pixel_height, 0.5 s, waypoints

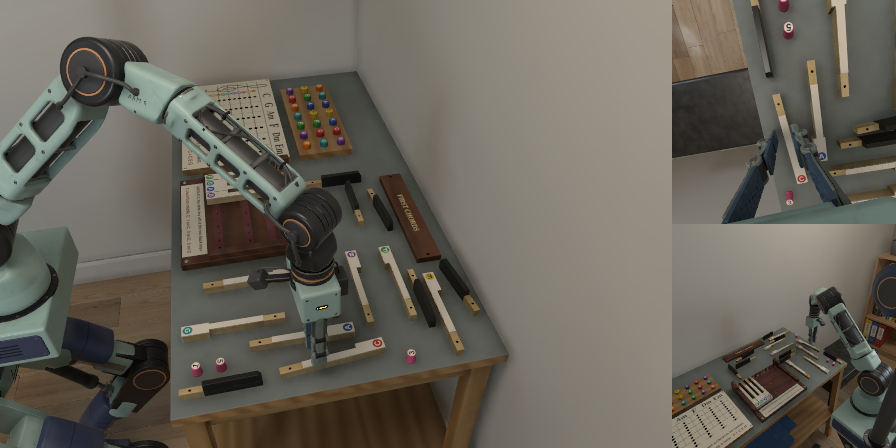R -42 777 578, -1 100 0, -29 0 96, 25. Base. Camera 839, -1 66 75, 100 1 0

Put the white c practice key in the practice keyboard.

R315355034500500500500 B500500500
